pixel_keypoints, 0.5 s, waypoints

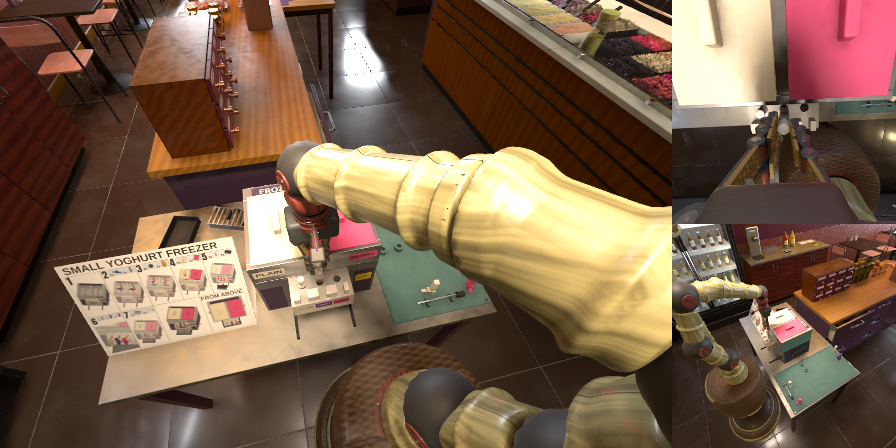R -42 83 643, 1 58 81, 98 -18 12, 15. Base. Camera 887, 0 -58 -81

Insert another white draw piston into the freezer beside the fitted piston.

R477513515476558514485556511 B500500500
